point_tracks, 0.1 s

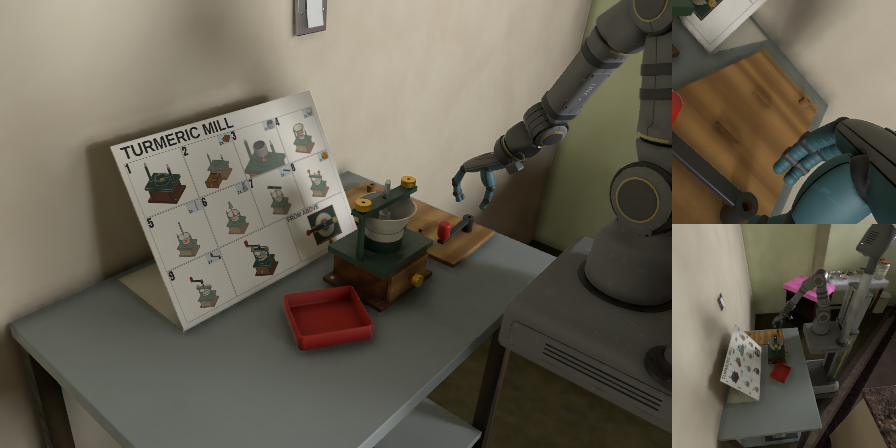R 270 -47 1225, -5 87 50, -77 -35 53, 38, tips 13 14 104, 17 65 105, 3 65 105. Base. Camera 640, 5 -86 -50
0: (480.7, 143.1, 1.166)
1: (483.4, 204.1, 1.210)
2: (457.7, 194.5, 1.240)
3: (0.013, 0.014, 0.104)
4: (0.017, 0.065, 0.105)
5: (0.003, 0.065, 0.105)
base: (0.000, 0.000, 0.000)

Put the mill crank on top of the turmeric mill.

0: (477.7, 156.8, 1.177)
1: (480.0, 216.1, 1.223)
2: (455.9, 207.1, 1.251)
3: (0.013, 0.017, 0.104)
4: (0.017, 0.063, 0.105)
5: (0.003, 0.062, 0.105)
